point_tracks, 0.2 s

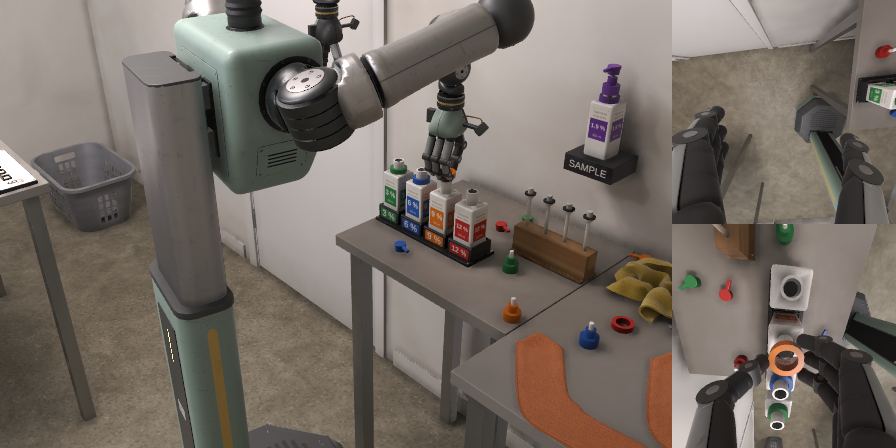R 253 -126 1613, 3 87 49, -65 39 -65, 37, tips 0 -26 145, 23 23 146, 0 29 147, -23 22 146. L -18 -401 1889, 3 88 48, 48 41 -78, 126, tips 0 76 145, 23 -74 147, 0 -74 147, -23 -74 147. Base. Camera 1720, -3 -87 -48
0: (449.0, 117.1, 1.555)
1: (453.5, 163.0, 1.632)
2: (439.5, 171.5, 1.595)
3: (0.000, -0.026, 0.145)
4: (0.023, 0.023, 0.146)
5: (0.000, 0.029, 0.147)
6: (-0.023, 0.022, 0.146)
10: (326.5, 26.2, 1.831)
11: (341.6, 78.9, 1.832)
12: (315.6, 65.3, 1.946)
13: (0.000, 0.076, 0.145)
14: (0.023, -0.074, 0.147)
15: (0.000, -0.074, 0.147)
16: (-0.023, -0.074, 0.147)
base: (0.000, 0.000, 0.000)

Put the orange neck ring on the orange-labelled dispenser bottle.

0: (449.0, 117.2, 1.556)
1: (451.7, 164.1, 1.628)
2: (441.3, 170.4, 1.600)
3: (0.000, -0.023, 0.145)
5: (0.000, 0.025, 0.146)
6: (-0.023, 0.024, 0.147)
10: (326.5, 26.4, 1.832)
11: (341.6, 79.0, 1.833)
12: (315.6, 65.4, 1.946)
